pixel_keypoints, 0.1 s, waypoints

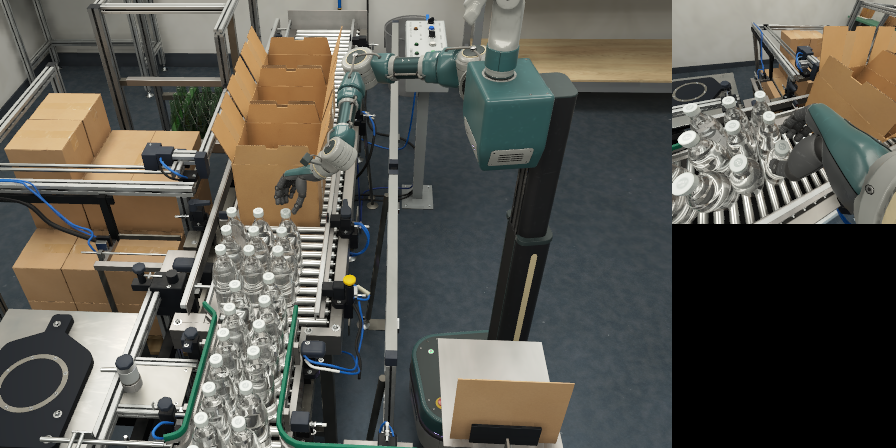R -135 -53 1873, -31 90 31, -71 -44 55, 44, tips 15 17 124, 21 76 125, 4 76 125, -12 77 122, -27 79 109. Base. Camera 1436, -3 -76 -65

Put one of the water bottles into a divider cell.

R463414505457479506444467504t500500500i500499500m500499500r500498500l500500500 B500500500
